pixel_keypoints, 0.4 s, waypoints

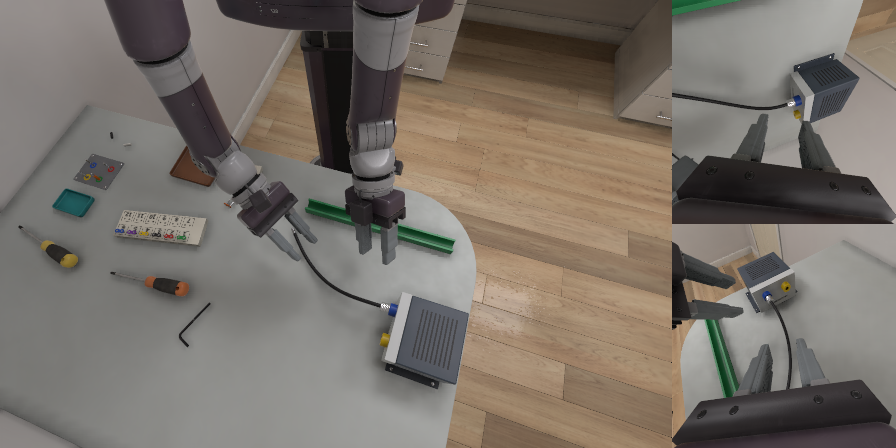R -65 41 630, 60 71 37, -66 70 -29, 35. L 76 49 614, 10 87 49, 72 28 -64, 44. Base. Camera 742, -5 -40 -91

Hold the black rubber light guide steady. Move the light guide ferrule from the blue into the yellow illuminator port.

R435504567485549562468580563 L529485572542583528533560554 B500500500
